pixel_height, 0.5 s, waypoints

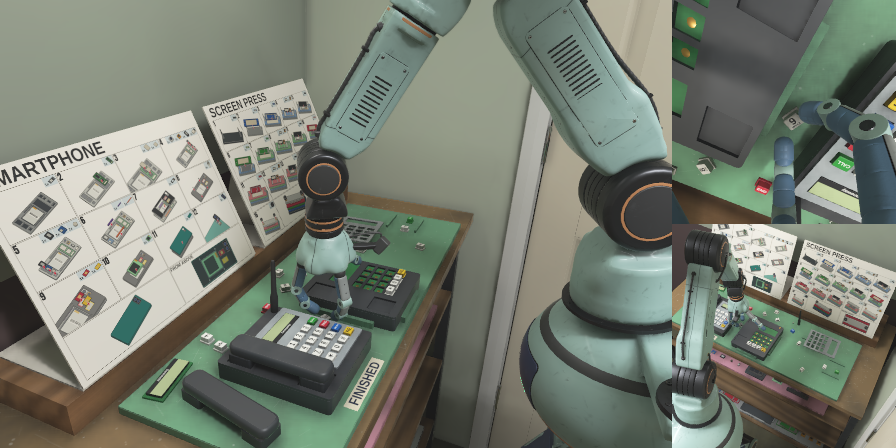R -3 483 730, 5 99 9, -44 11 -89, 92, tips 0 -117 123, 20 11 147, -20 11 147. Base. Camera 526, 1 41 91, 100 -2 0

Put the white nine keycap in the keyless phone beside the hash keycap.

R327311029500501500499t500498498i499499500m502499501 B499500500
